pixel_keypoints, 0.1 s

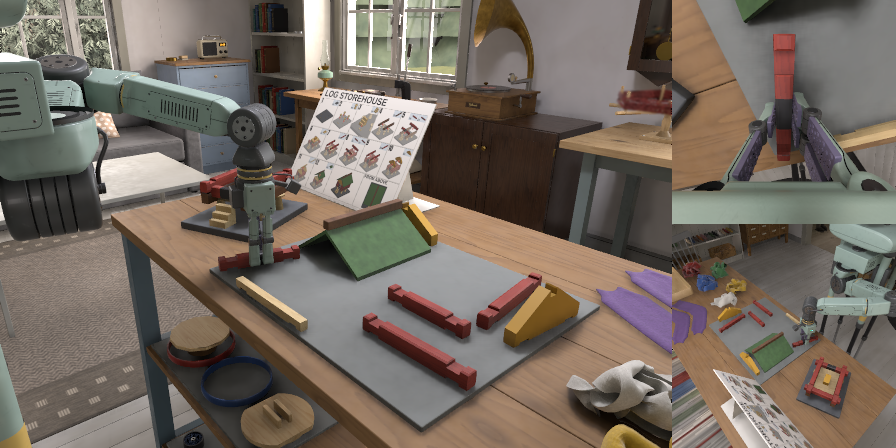R -148 55 1007, 0 93 36, 36 34 -87, 19. Base. Camera 1253, 0 -93 -37

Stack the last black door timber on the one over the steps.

R420445496421529492424538501
